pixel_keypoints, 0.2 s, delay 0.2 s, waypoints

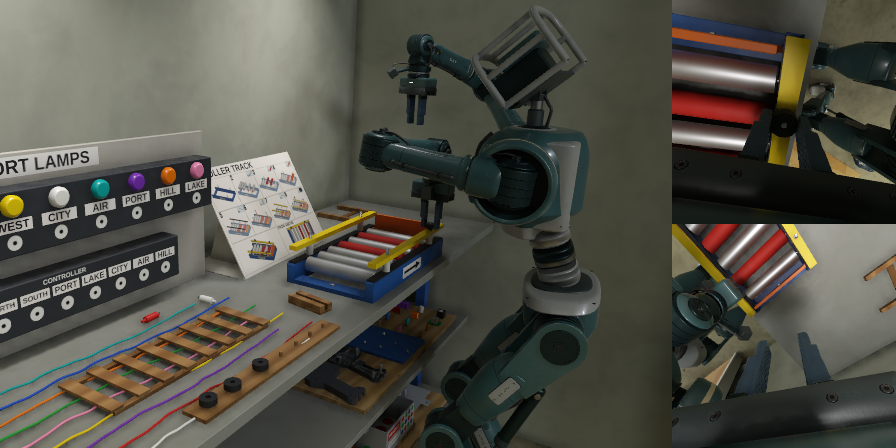R 232 -304 1721, -3 96 27, -57 -24 79, 32. L 266 -1 1661, -4 96 26, 82 18 -54, 28. Base. Camera 1365, 4 -96 -27

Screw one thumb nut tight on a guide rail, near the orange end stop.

R581281500584345500572342500 L596436500595501498591496502 B500500500
